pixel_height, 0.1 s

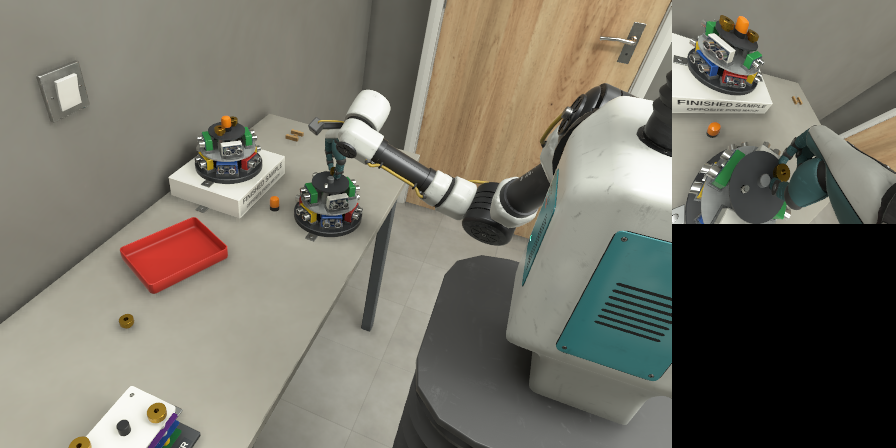R 44 618 974, 0 100 0, -36 0 93, 11, tips 17 29 124, 17 65 125, 6 45 63, -10 43 56, -22 42 51. Base. Camera 737, 5 63 78, 100 -7 0

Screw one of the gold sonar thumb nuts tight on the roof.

R334169119500500500509t500492500i500507500m500499504r500498503l500499503 B500500500
